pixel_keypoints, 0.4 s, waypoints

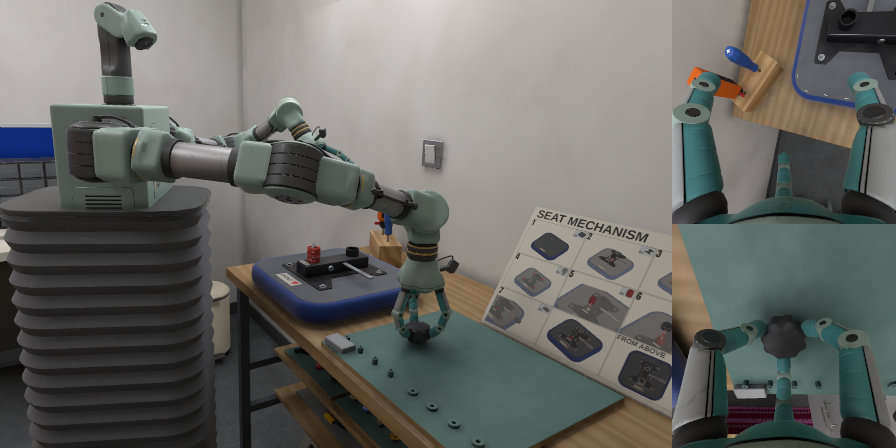R 167 210 975, -1 97 24, 7 24 -97, 46, tips 0 -31 146, 27 15 146, -27 15 147. L -22 -140 1464, 52 86 -3, -37 20 -91, 142, tips 0 82 147, 71 -41 147, -71 -41 147. Base. Camera 479, 3 -97 -24

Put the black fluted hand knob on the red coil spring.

R533486581540556574550566596t500512496i486492494m515491494 L472381500 B500500500
